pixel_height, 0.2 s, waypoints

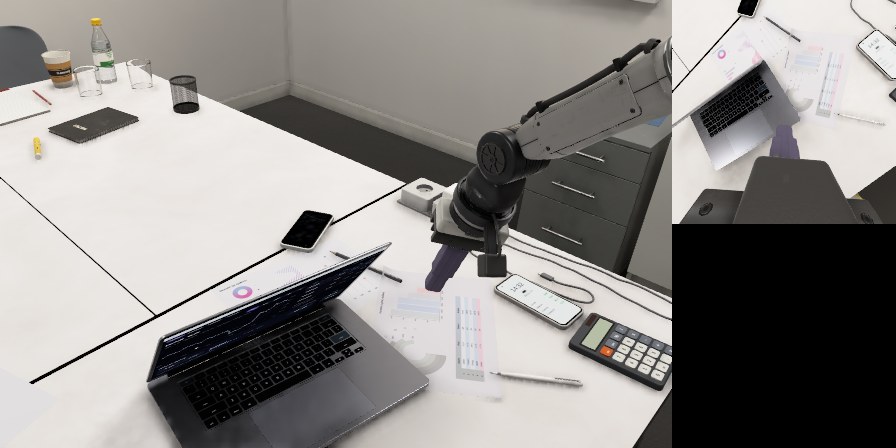R 134 478 621, -20 93 31, 98 22 -2, 0. Camera 694, 0 53 85, 100 -1 0

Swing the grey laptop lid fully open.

R430288197500516508500
